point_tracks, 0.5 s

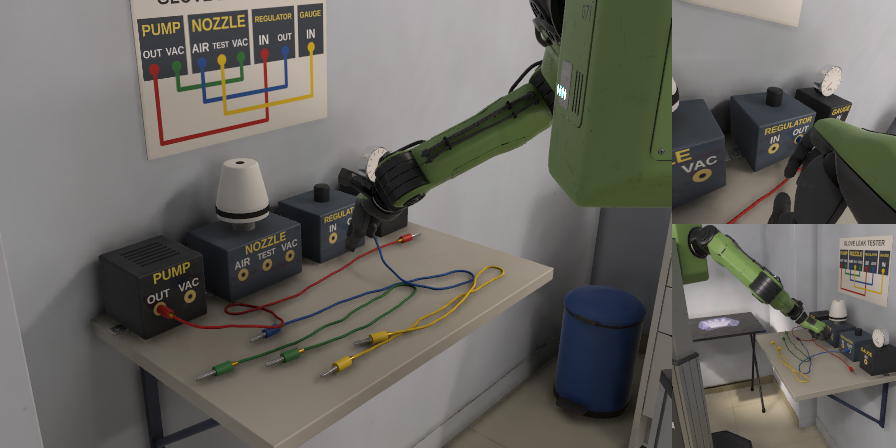R 22 34 1249, -40 80 45, 11 -45 89, 10, tips 17 29 106, 17 64 108, 7 43 74, -10 40 66. Base. Camera 570, -1 -93 -37
0: (375.6, 186.8, 1.194)
1: (346.4, 246.2, 1.235)
2: (348.0, 238.3, 1.262)
3: (0.017, 0.029, 0.106)
4: (0.017, 0.064, 0.108)
5: (0.007, 0.043, 0.074)
6: (-0.010, 0.040, 0.066)
base: (0.000, 0.000, 0.000)

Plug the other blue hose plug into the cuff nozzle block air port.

0: (358.6, 208.4, 1.158)
1: (335.2, 277.2, 1.165)
2: (328.1, 270.3, 1.191)
5: (0.007, 0.044, 0.073)
6: (-0.010, 0.041, 0.066)
